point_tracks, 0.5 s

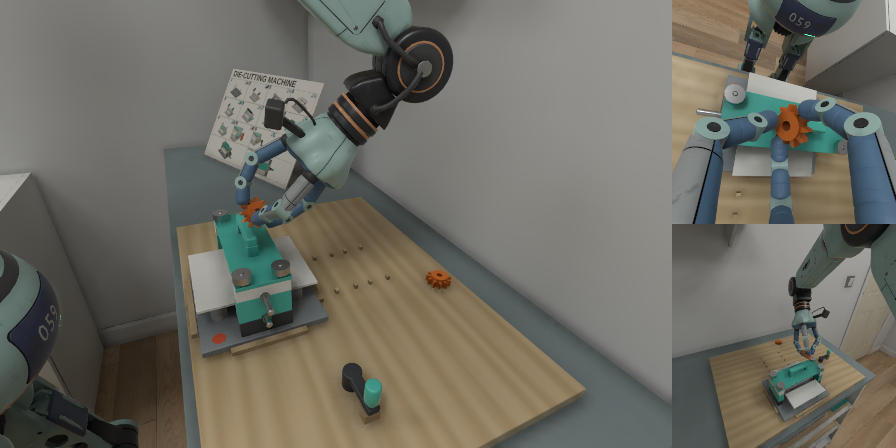R -98 -17 459, -72 64 28, -14 -52 84, 26, tips 0 -15 145, 24 9 147, -22 7 147. Base. Camera 1237, 3 -87 -49
0: (325.1, 145.5, 0.425)
1: (259.2, 219.1, 0.439)
2: (260.6, 201.6, 0.478)
3: (0.000, -0.015, 0.145)
4: (0.024, 0.009, 0.147)
5: (-0.022, 0.007, 0.147)
base: (0.000, 0.000, 0.000)

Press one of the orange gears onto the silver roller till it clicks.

0: (332.9, 239.3, 0.317)
1: (270.8, 291.5, 0.394)
2: (271.5, 265.2, 0.408)
4: (0.012, 0.007, 0.143)
5: (-0.009, 0.005, 0.143)
